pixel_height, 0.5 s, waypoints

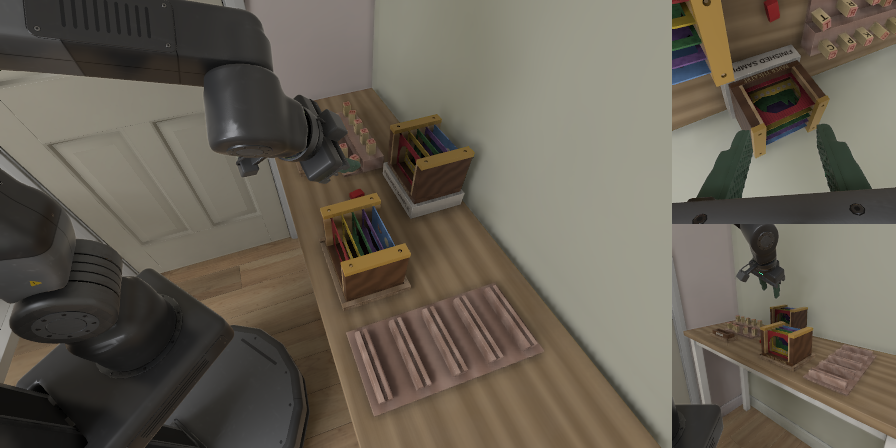R -5 324 419, 44 67 60, -41 -44 80, 50. Camera 576, -5 78 63, 100 6 0

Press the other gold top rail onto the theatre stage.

R343149253506500495500
